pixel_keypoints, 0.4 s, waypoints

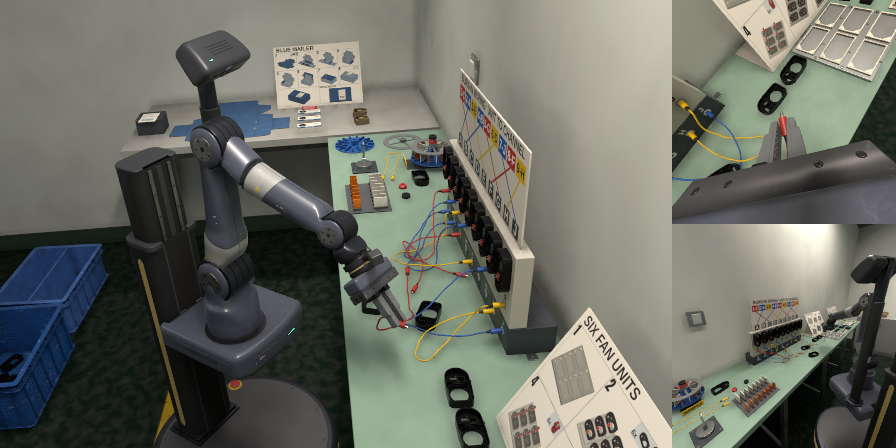R 126 197 1252, 55 83 -1, -64 42 -65, 11. Base. Camera 956, -6 -87 -49

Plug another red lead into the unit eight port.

R541537546577588564575597568 B500500500
